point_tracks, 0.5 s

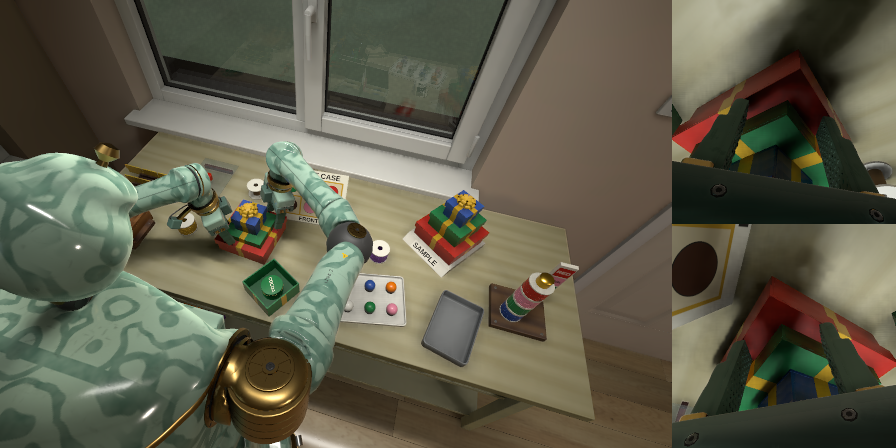R -174 -22 989, -24 65 72, 41 74 -53, 58. L -295 19 949, 14 53 84, -42 -74 53, 58. Base. Camera 853, 6 -61 -79
0: (279.0, 184.0, 0.902)
1: (269.2, 205.2, 1.009)
2: (278.0, 225.4, 0.968)
10: (206.4, 204.7, 0.848)
11: (222.5, 219.4, 0.970)
12: (229.8, 241.0, 0.928)
base: (0.000, 0.000, 0.000)

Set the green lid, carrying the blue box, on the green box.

0: (279.3, 185.3, 0.906)
1: (270.1, 207.7, 1.009)
2: (277.6, 224.8, 0.974)
10: (206.7, 205.7, 0.850)
11: (223.3, 221.8, 0.969)
12: (229.4, 240.1, 0.934)
